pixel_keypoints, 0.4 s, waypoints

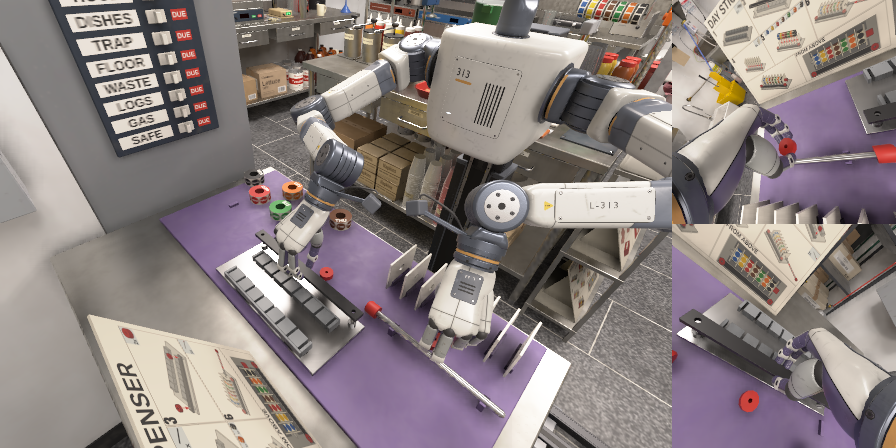R -67 89 662, -4 76 65, -71 43 -55, 16, tips 15 30 124, 25 61 126, 6 61 126, -10 42 56, -22 42 51. L 154 179 513, -3 76 65, 43 -57 69, 20, tips 15 -28 124, 24 -63 125, 6 -64 125, -10 -43 55, -22 -42 50. Base. Camera 568, 4 -76 -65

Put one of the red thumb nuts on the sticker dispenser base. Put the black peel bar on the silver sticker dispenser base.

R464503511471564504462573516t503525491i498487496m499487494r500500500l500500500 L617597500599659490595679510t502477491i498513496m500512496r500500500l500500500 B500500500
